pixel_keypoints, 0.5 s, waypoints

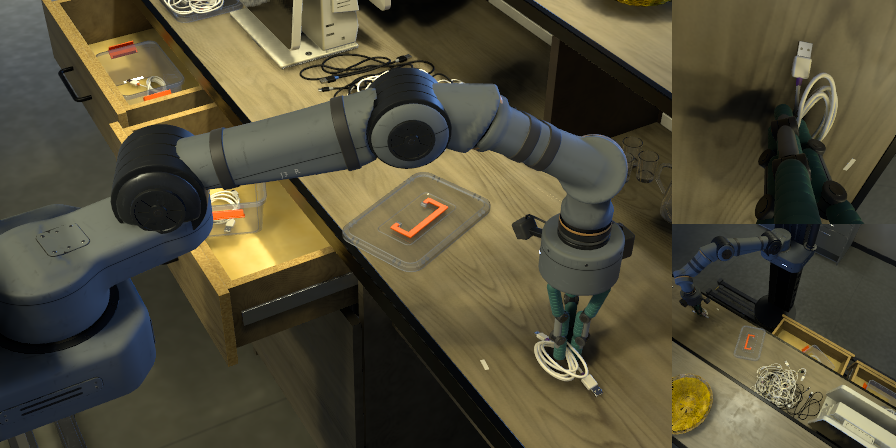R 311 166 1429, 3 78 62, -7 62 -78, 8. Base. Camera 1235, -3 -78 -62

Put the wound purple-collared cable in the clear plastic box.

R735539442730609456731630463 B500500500
